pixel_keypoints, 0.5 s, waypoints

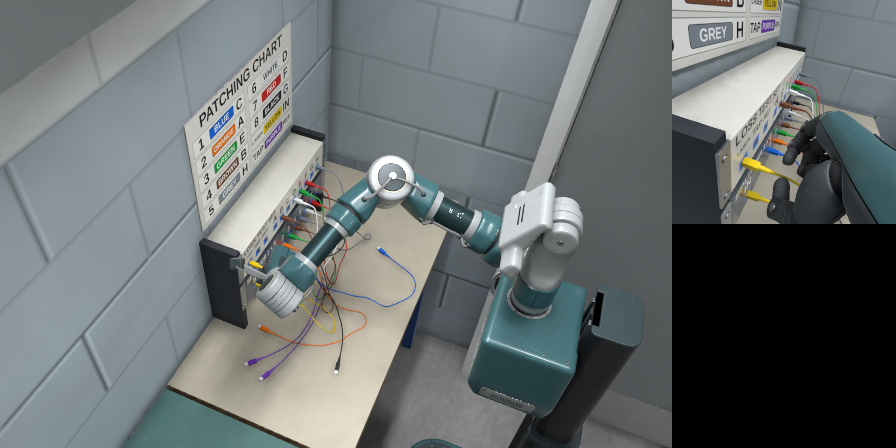R -162 105 1425, -41 29 86, 39 -80 46, 6, tips 17 32 107, 18 62 108, 7 44 71, -10 40 62, -22 39 56. Base. Camera 1345, 4 -69 -72

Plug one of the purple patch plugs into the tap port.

R469568484440617461438601463t500500500i500500500m500500503r500500504l501500503 B500500500
